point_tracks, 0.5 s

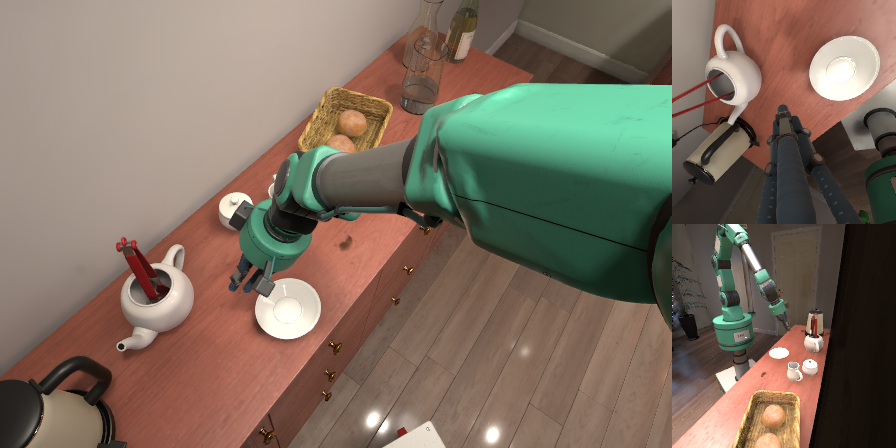R -172 106 807, -47 53 71, 70 -27 66, 15. Camera 930, 6 -56 -83
0: (263.8, 249.2, 0.722)
1: (232.3, 284.6, 0.796)
2: (248.5, 277.7, 0.819)

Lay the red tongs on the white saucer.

0: (258.7, 251.4, 0.750)
1: (207.7, 284.0, 0.791)
2: (228.6, 278.4, 0.833)
